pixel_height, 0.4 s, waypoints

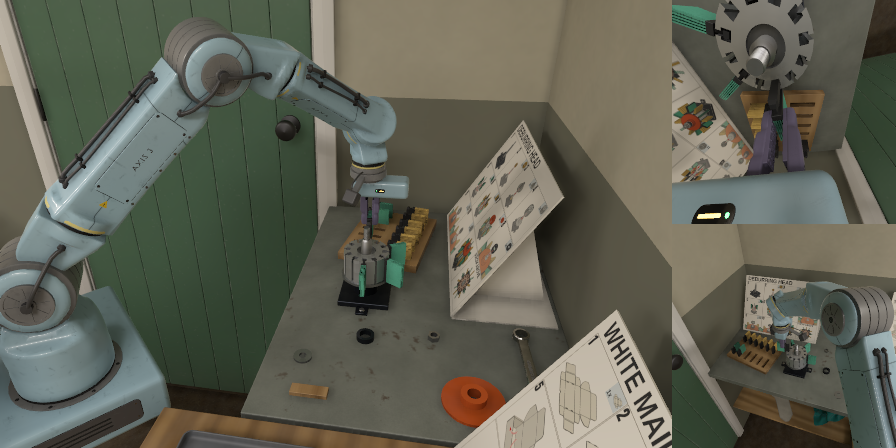R 57 462 885, 1 100 0, -99 1 17, 9. Camera 606, -1 47 88, 100 1 0

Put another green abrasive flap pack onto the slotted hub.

R367218141500500500492
